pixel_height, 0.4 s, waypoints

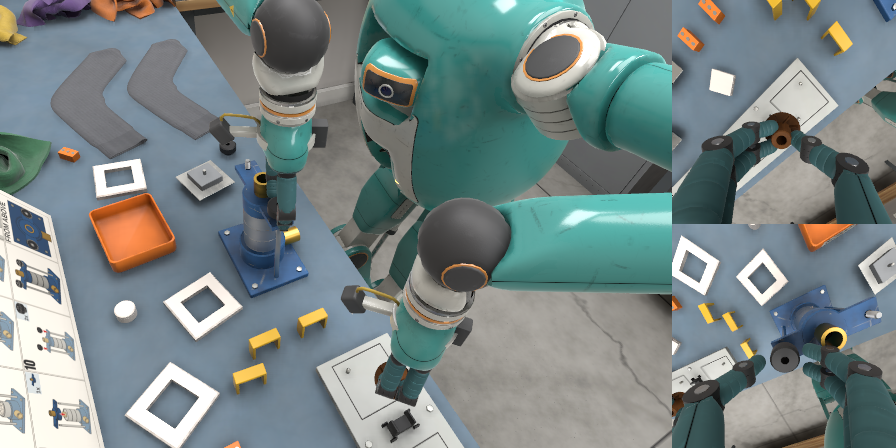R -16 451 424, 0 100 1, -14 -1 99, 40, tips 0 -29 146, 12 28 147, -12 28 146. L 135 507 230, 0 100 0, 30 0 95, 11, tips 0 14 145, 12 -14 146, -12 -14 146. Base. Camera 629, 9 75 66, 99 -12 0

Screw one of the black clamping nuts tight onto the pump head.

R279203178500500500460t500530489i500475493m500476493 L398368123500502500489t500484493i500513495m500512495 B500500500
